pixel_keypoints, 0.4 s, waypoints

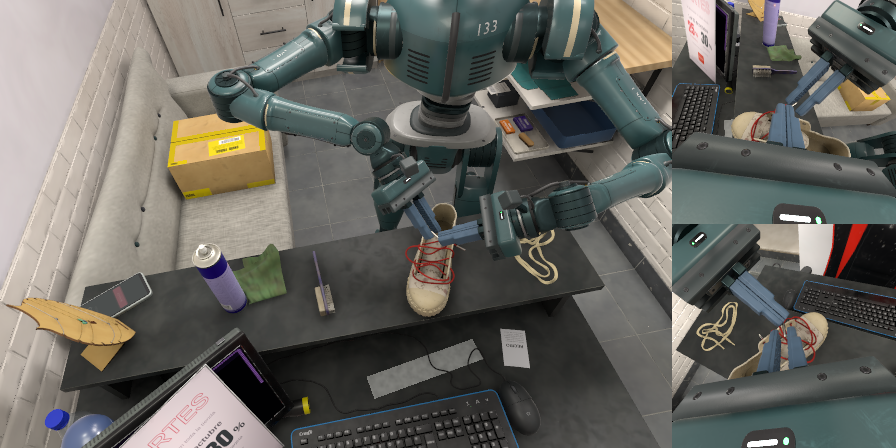R 178 11 789, 55 82 14, -75 56 -35, 11. L 203 26 770, -84 25 48, 10 -79 60, 0. Base. Camera 785, -9 -61 -79

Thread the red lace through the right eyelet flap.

R559429499596503498589512503 L675495500608511502608528498
